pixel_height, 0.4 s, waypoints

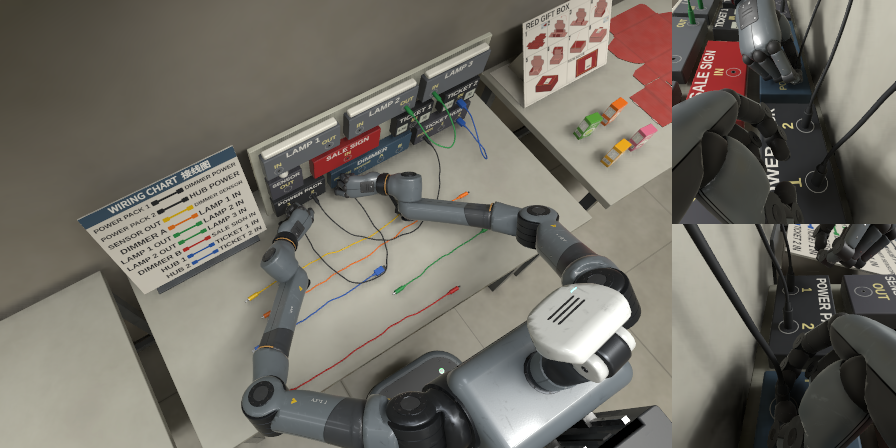R 23 1236 729, -46 60 65, -88 -24 -40, 0, tips 17 34 107, 25 55 109, 6 45 64, -14 42 57. L -125 1195 596, -38 63 68, -76 21 -61, 9, tips 17 -29 108, 26 -64 109, 6 -44 74, -13 -40 67. Base. Camera 1279, 0 90 43, 100 0 0

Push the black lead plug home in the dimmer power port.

R343180043500500500500t506523487i498478482m500500500r500499500 L291214082500500500501t500500500i500500500m500500500r500500500 B500500500
